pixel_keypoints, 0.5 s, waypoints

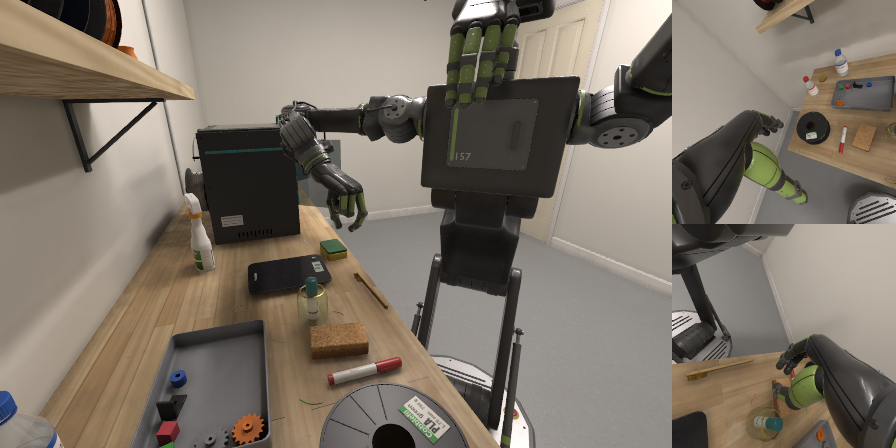R 22 1 674, 2 97 25, 89 10 -44, 20, tips 15 30 124, 24 65 125, 6 65 125, -10 40 65, -21 39 59. L 180 -179 428, 3 94 35, 48 -32 81, 96, tips 15 12 123, 21 -106 124, 4 -106 125, -13 -107 122, -28 -104 102. Camera 439, -3 -94 -35

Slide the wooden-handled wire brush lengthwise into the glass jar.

R524466621516538597535535628t500497500i500502500m500501500r500501501l500500501 L636161500
